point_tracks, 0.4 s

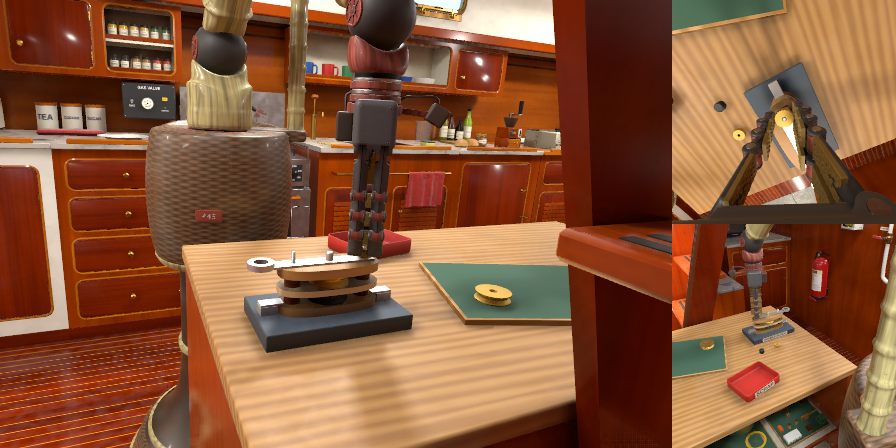R 39 18 619, -6 97 25, -2 24 -97, 24. Base. Camera 285, 6 -97 -25
0: (370.6, 146.7, 0.590)
1: (363.3, 232.2, 0.640)
2: (364.5, 241.1, 0.598)
base: (0.000, 0.000, 0.000)

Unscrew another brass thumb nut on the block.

0: (371.3, 146.8, 0.589)
1: (353.4, 233.8, 0.629)
2: (375.1, 239.1, 0.610)
